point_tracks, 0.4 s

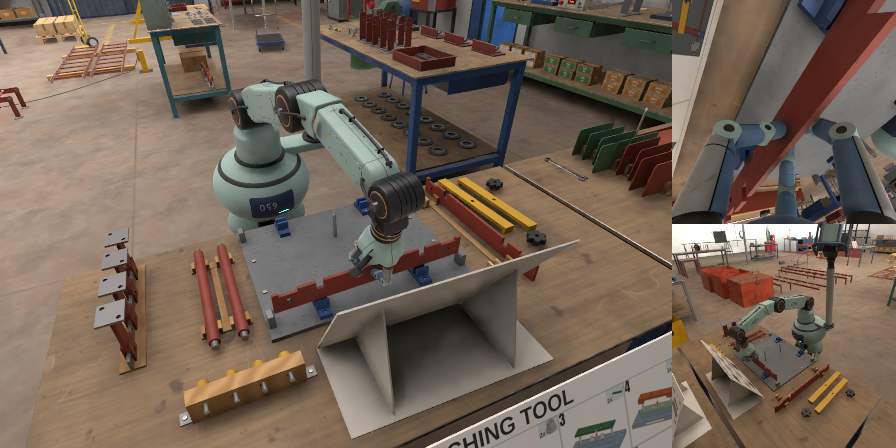R 82 104 876, -8 59 80, -38 -76 53, 9, tips 0 -6 137, 11 12 142, -11 11 143. Base. Camera 676, -4 -81 -58
0: (381.7, 239.7, 0.780)
1: (375.0, 275.4, 0.868)
2: (369.4, 264.7, 0.884)
3: (0.000, -0.006, 0.137)
4: (0.011, 0.012, 0.142)
5: (-0.011, 0.011, 0.143)
base: (0.000, 0.000, 0.000)

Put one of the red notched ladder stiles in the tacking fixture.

0: (382.0, 241.1, 0.783)
1: (374.7, 275.0, 0.874)
2: (370.8, 267.6, 0.884)
3: (0.000, 0.012, 0.123)
4: (0.006, 0.000, 0.137)
5: (-0.005, -0.001, 0.137)
